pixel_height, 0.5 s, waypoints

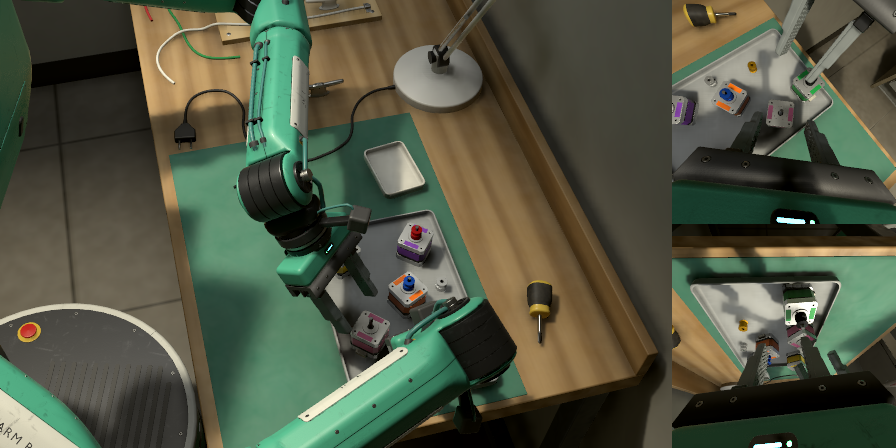R 112 997 565, -21 85 48, -91 1 -41, 45. L 37 1002 620, 48 82 -29, -52 0 -85, 57. Base. Camera 1087, 1 80 60, 100 -1 0

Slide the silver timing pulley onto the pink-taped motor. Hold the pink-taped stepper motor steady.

R442260081491480496480 L350301085499495499500 B500500500
